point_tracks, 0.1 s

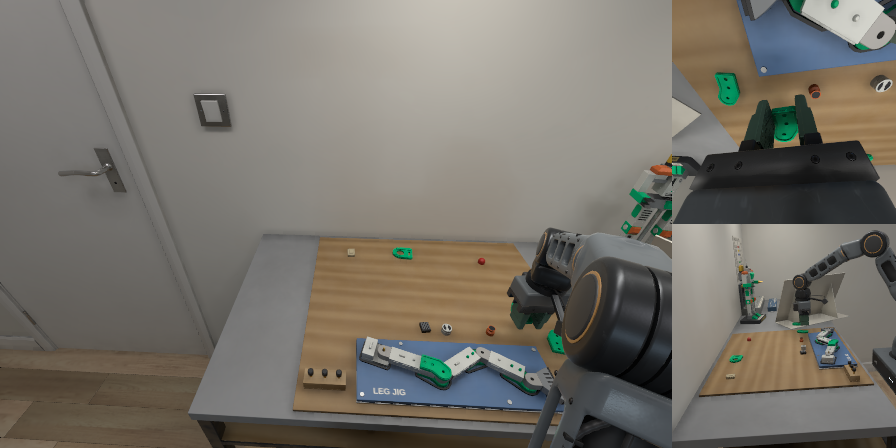R 409 203 645, 0 82 57, -100 1 0, 28. Base. Camera 622, 0 -82 -57
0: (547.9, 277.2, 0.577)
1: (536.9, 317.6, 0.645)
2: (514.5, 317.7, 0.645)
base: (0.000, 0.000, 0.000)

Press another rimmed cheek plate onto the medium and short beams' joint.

0: (530.8, 284.4, 0.562)
1: (515.2, 326.4, 0.627)
2: (504.6, 323.9, 0.632)
